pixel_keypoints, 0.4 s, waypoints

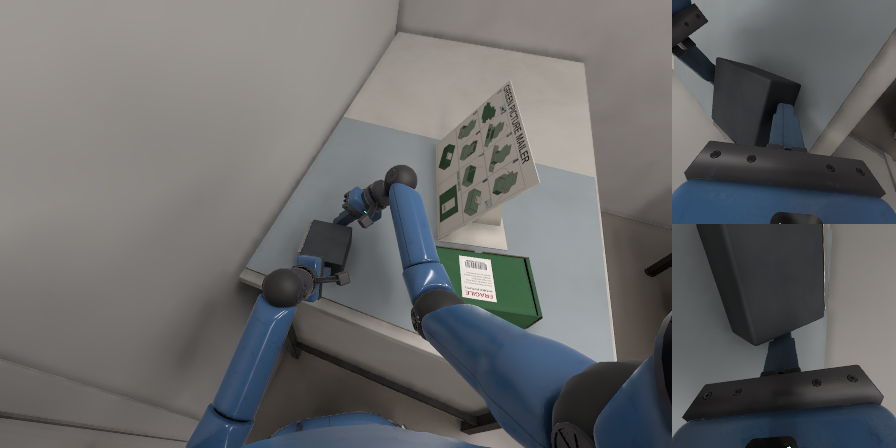R 5 -3 883, -65 44 62, -75 -52 -42, 0. L -30 119 802, 30 0 95, -9 100 3, 0. Base. Camera 774, 0 -60 -80

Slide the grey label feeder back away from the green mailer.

R529468497501505492495499492 L468573507485568508486552507 B500500500
